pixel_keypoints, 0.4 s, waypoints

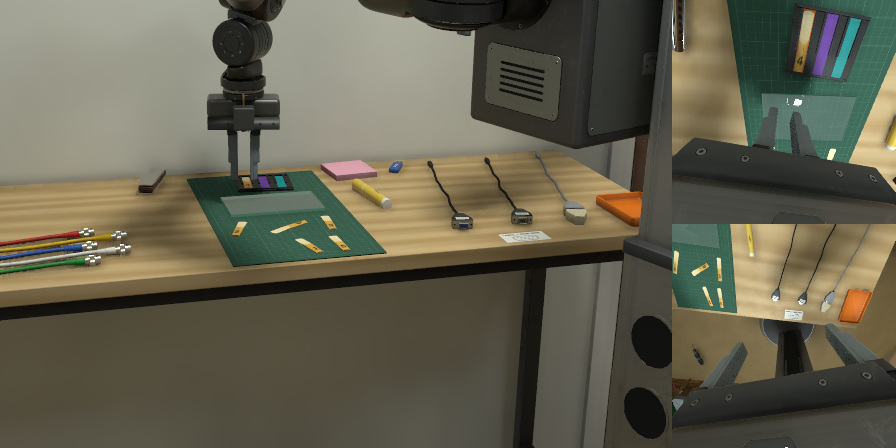R 227 -285 1586, -1 94 33, 81 -18 55, 110. L -145 -83 1770, -2 94 33, 100 -1 8, 19. Base. Camera 555, 1 -94 -33

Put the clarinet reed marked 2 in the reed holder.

R663105500 L400347425417467425385465429 B500500500
